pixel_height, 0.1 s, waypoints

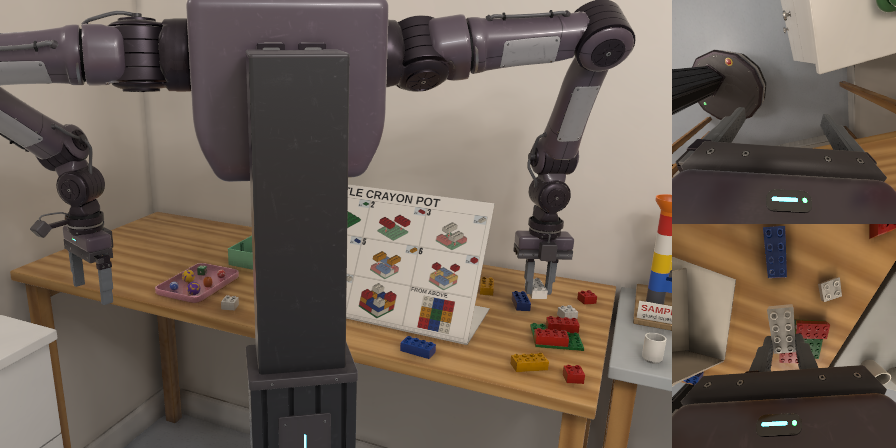R 434 567 1307, 0 100 0, 100 0 -3, 30. L -473 529 1202, 0 100 0, -70 0 71, 110. Base. Camera 663, 0 31 95, 100 -1 0

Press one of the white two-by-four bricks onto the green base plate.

R540293091499506500490 L091287134500501500500 B500499500
